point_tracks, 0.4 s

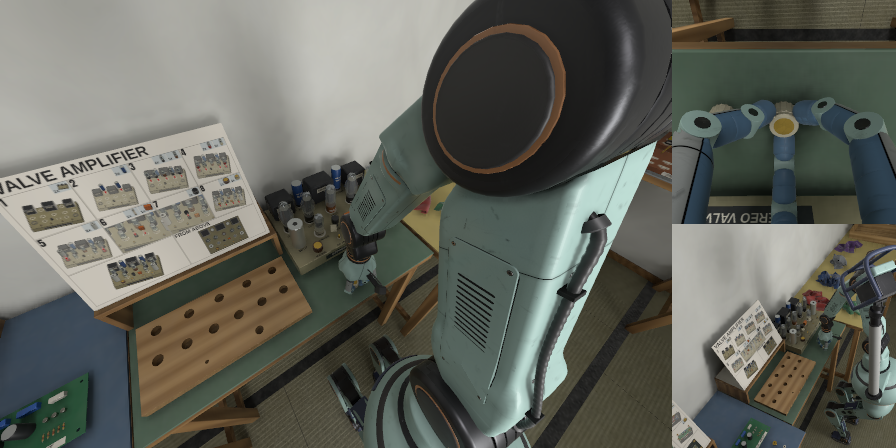R 55 170 653, 0 65 76, -100 4 -3, 17, tips 0 -16 146, 14 9 146, -15 9 146. Base. Camera 629, 0 -64 -77
0: (356.8, 259.7, 0.562)
1: (360.2, 281.0, 0.653)
2: (347.5, 281.6, 0.652)
3: (0.000, -0.016, 0.146)
4: (0.014, 0.009, 0.146)
5: (-0.015, 0.009, 0.146)
base: (0.000, 0.000, 0.000)

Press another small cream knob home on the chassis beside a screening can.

0: (358.6, 252.1, 0.549)
1: (362.8, 274.8, 0.641)
2: (347.9, 275.5, 0.640)
3: (0.000, 0.014, 0.127)
4: (-0.020, -0.011, 0.116)
5: (0.019, -0.012, 0.117)
